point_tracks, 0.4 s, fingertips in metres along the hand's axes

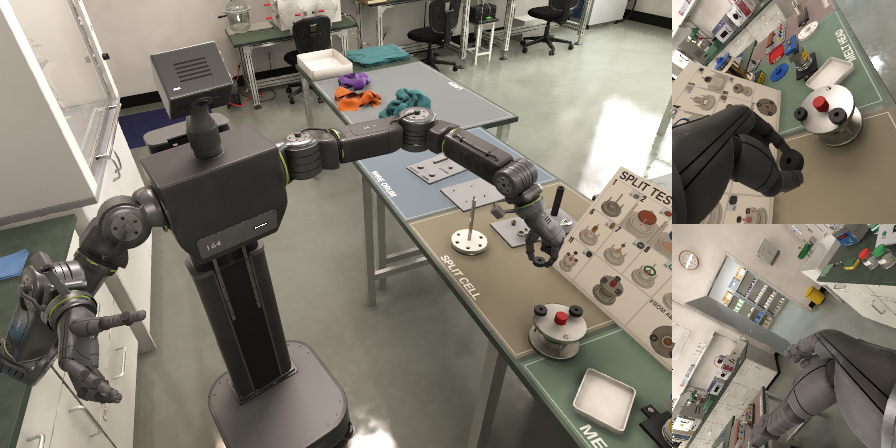R -273 163 558, 98 1 -22, -14 80 -59, 81, tips 13 -10 103, 18 89 104, 3 90 105, -11 90 102, -24 88 86. L 464 82 991, 8 80 60, -71 -38 60, 12, tips 13 -21 105, 13 -56 106, 5 -37 55, -8 -35 50, -18 -34 45. Base. Camera 852, -8 -79 -60
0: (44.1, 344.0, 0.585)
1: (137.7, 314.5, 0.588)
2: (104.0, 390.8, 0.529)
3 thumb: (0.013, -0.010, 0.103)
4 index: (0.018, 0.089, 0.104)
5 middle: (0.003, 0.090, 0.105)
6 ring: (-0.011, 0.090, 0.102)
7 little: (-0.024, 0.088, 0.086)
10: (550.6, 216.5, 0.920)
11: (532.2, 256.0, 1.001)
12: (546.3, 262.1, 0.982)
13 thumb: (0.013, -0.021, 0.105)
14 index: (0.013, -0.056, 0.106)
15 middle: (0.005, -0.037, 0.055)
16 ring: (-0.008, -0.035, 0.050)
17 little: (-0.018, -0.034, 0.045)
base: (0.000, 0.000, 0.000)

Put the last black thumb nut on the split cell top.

0: (44.1, 344.2, 0.585)
1: (137.6, 314.5, 0.588)
2: (103.9, 390.9, 0.529)
10: (573.5, 248.8, 0.843)
11: (554.6, 290.1, 0.921)
12: (564.5, 294.2, 0.910)
13 thumb: (0.014, -0.032, 0.102)
14 index: (0.014, -0.047, 0.103)
16 ring: (-0.008, -0.036, 0.049)
